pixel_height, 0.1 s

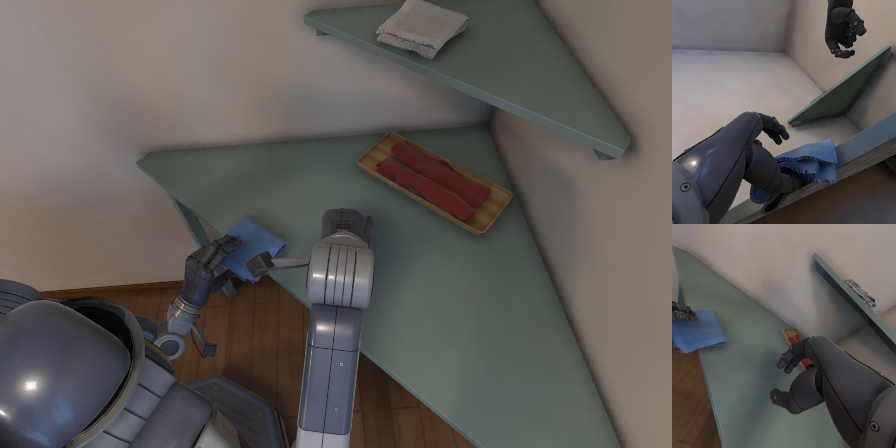R -24 584 368, 1 99 17, 3 -17 98, 32, tips 15 23 125, 23 70 125, 6 70 125, -10 40 66, -21 39 59. L -253 753 480, 63 8 77, -5 100 -6, 54, tips 15 -11 124, 24 -80 125, 7 -81 125, -10 -40 66, -22 -39 59. Base. Camera 776, -4 81 59, 100 5 0

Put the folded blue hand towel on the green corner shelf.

R337251192t500500500i500500500m500500500r500500499l500500500 L235252023500500500492t500496500i500505500m500505500r500500500l500500500 B500500500
